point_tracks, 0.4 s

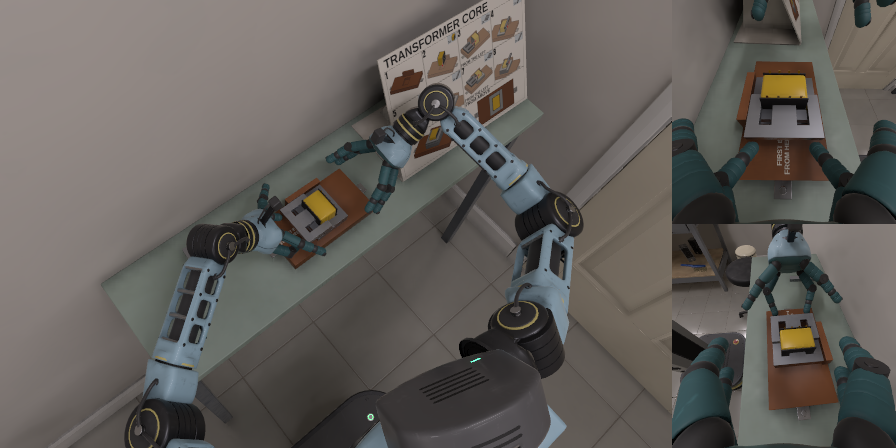R 38 -83 1084, -67 65 35, -57 -76 32, 112, tips 19 -66 131, 19 66 131, -19 66 131, -19 -66 131. L -90 1 1110, 54 -15 83, 64 71 -29, 112, tips 19 91 116, 19 -92 115, -19 -37 132, -19 38 132. Base. Camera 1075, 7 -43 -90
0: (396.8, 139.0, 1.042)
1: (373.5, 206.1, 1.063)
2: (335.2, 157.6, 1.105)
3: (0.019, -0.066, 0.131)
4: (0.019, 0.066, 0.131)
5: (-0.019, 0.066, 0.131)
6: (-0.019, -0.066, 0.131)
10: (251.6, 233.1, 1.011)
11: (311.2, 246.6, 1.091)
12: (271.3, 201.0, 1.129)
13: (0.019, 0.091, 0.116)
14: (0.019, -0.092, 0.115)
15: (-0.019, -0.037, 0.132)
16: (-0.019, 0.038, 0.132)
base: (0.000, 0.000, 0.000)

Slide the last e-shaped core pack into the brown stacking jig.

0: (396.9, 139.0, 1.042)
1: (373.5, 206.1, 1.063)
2: (335.2, 157.6, 1.105)
6: (-0.019, -0.065, 0.131)
10: (253.7, 231.6, 1.012)
11: (313.0, 245.2, 1.092)
12: (273.2, 199.7, 1.131)
13: (0.019, 0.092, 0.115)
15: (-0.019, -0.035, 0.132)
16: (-0.019, 0.034, 0.132)
